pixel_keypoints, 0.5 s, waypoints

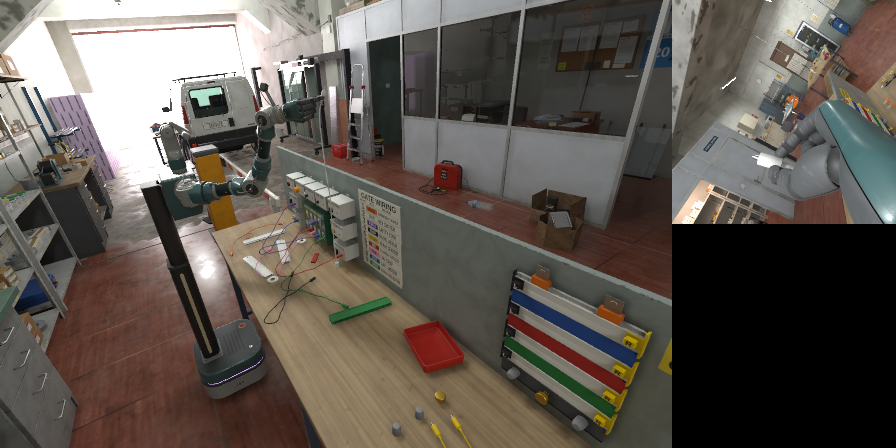R -55 -429 1114, 94 -34 4, 18 41 -89, 2, tips 15 35 124, 16 58 125, 6 45 63, -10 43 56, -22 42 51. Base. Camera 1763, -11 -89 -44

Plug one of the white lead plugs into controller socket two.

R452336507486320503485321512t501508497i501493497m500500501r500500500l501499500 B500500500
